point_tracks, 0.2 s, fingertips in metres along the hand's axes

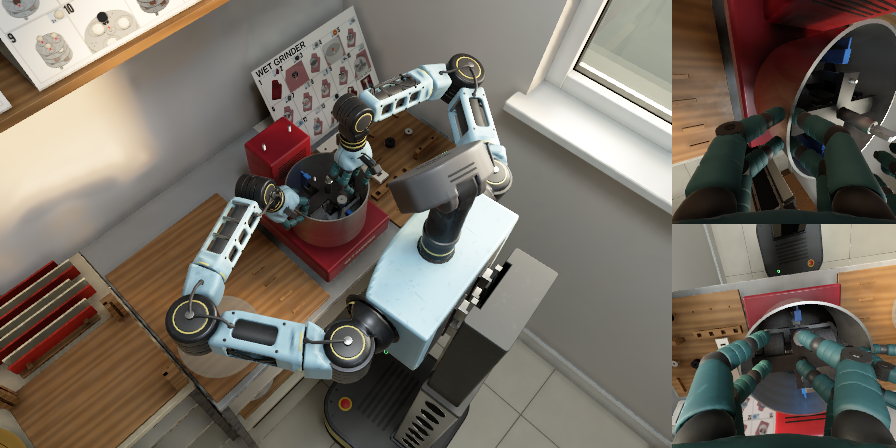R 41 -105 1284, 2 57 82, -78 52 -34, 27, tips 19 -22 131, 19 22 131, -19 22 131, -19 -22 131. L -98 -30 1305, 31 17 93, 62 -78 -6, 0, tips 19 8 131, 19 -6 130, -19 -7 130, -19 7 130. Base. Camera 1311, 1 -52 -85
0: (352.0, 146.0, 1.185)
1: (359.1, 175.2, 1.292)
2: (344.2, 184.9, 1.276)
3 thumb: (0.019, -0.022, 0.131)
4 index: (0.019, 0.022, 0.131)
5 middle: (-0.019, 0.022, 0.131)
6 ring: (-0.019, -0.022, 0.131)
10: (275.2, 200.5, 1.193)
11: (298.0, 207.7, 1.304)
12: (293.1, 214.0, 1.306)
13 thumb: (0.019, 0.008, 0.131)
14 index: (0.019, -0.006, 0.130)
15 middle: (-0.019, -0.007, 0.130)
16 ring: (-0.019, 0.007, 0.130)
base: (0.000, 0.000, 0.000)

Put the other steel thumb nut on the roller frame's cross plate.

0: (367.1, 123.5, 1.216)
1: (371.0, 152.4, 1.326)
2: (357.2, 162.6, 1.307)
3 thumb: (0.019, -0.023, 0.131)
4 index: (0.019, 0.023, 0.132)
6 ring: (-0.019, -0.023, 0.131)
10: (275.2, 200.2, 1.192)
11: (298.2, 207.1, 1.303)
12: (293.3, 213.5, 1.304)
13 thumb: (0.019, -0.011, 0.121)
14 index: (0.018, 0.021, 0.112)
15 middle: (-0.020, 0.019, 0.114)
16 ring: (-0.020, -0.023, 0.108)
